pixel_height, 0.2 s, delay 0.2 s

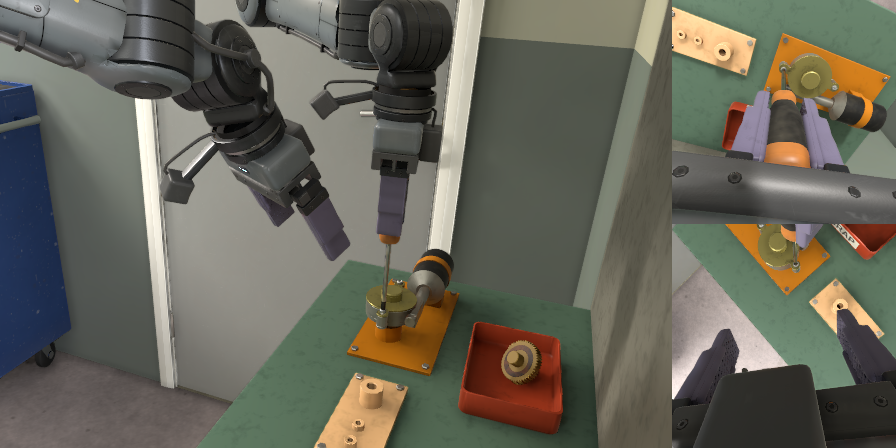R -21 259 590, 40 86 32, 62 0 -79, 94. L 77 264 636, -1 100 1, 19 0 98, 28. Base. Camera 461, 2 40 92, 100 -5 0

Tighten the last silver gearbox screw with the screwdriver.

R305226202 L390219194499599500472
